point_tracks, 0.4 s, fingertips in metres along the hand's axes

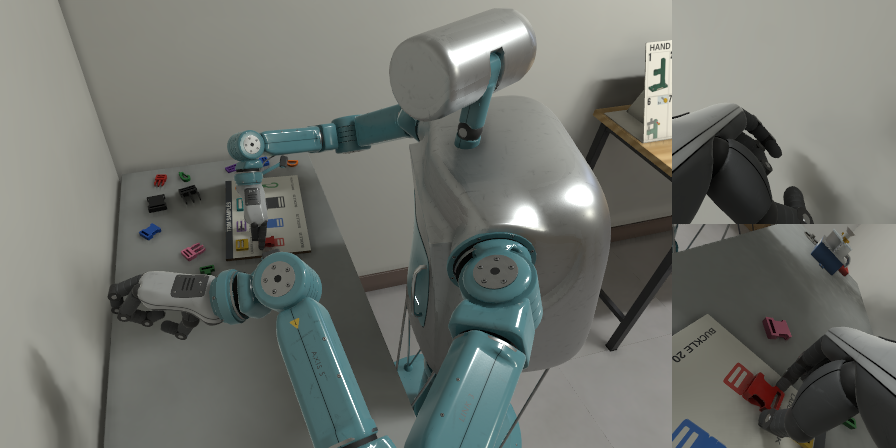R -178 36 1183, -2 74 67, 15 67 -73, 14, tips 15 27 125, 15 68 126, 7 45 63. L -256 134 661, -59 60 54, 81 43 40, 23, tips 17 -20 106, 17 -73 107, 7 -43 74. Base. Camera 852, 2 -74 -67
0: (255.7, 199.0, 1.102)
1: (259.8, 233.1, 1.196)
2: (260.3, 242.9, 1.171)
3 thumb: (0.015, 0.027, 0.125)
4 index: (0.015, 0.068, 0.126)
5 middle: (0.007, 0.045, 0.063)
10: (181.0, 274.5, 0.596)
11: (158.2, 329.1, 0.669)
12: (127.1, 317.7, 0.652)
13 thumb: (0.017, -0.020, 0.106)
14 index: (0.017, -0.073, 0.107)
15 middle: (0.007, -0.043, 0.074)
base: (0.000, 0.000, 0.000)

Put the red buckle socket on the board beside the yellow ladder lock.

0: (255.5, 197.4, 1.099)
1: (259.6, 230.6, 1.195)
2: (260.2, 242.5, 1.165)
3 thumb: (0.015, 0.021, 0.125)
4 index: (0.015, 0.073, 0.125)
5 middle: (0.007, 0.044, 0.067)
10: (181.0, 274.5, 0.596)
11: (158.3, 329.2, 0.669)
12: (126.9, 317.6, 0.652)
13 thumb: (0.017, -0.021, 0.107)
14 index: (0.016, -0.073, 0.107)
